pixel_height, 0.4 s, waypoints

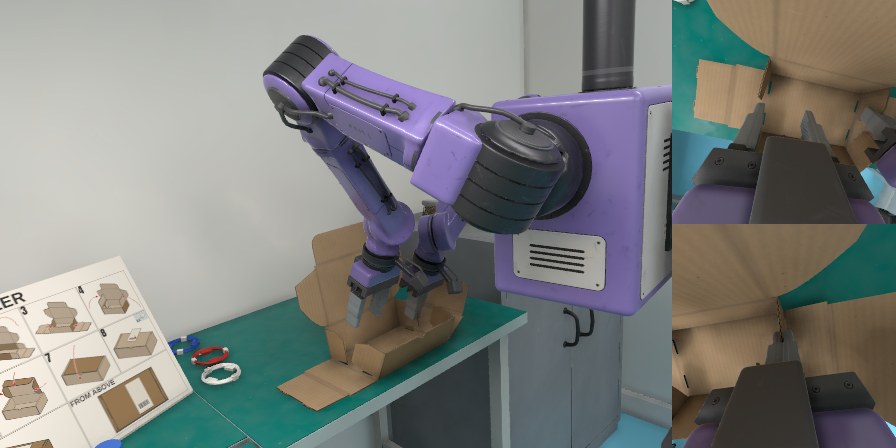R 132 456 1103, -26 92 29, 74 -1 67, 3. L 21 397 970, -27 92 28, 73 1 68, 54. Base. Camera 504, -2 21 98, 100 9 0

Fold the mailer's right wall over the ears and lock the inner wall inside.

R412316038497498497501 L342322100539500536490 B500500500
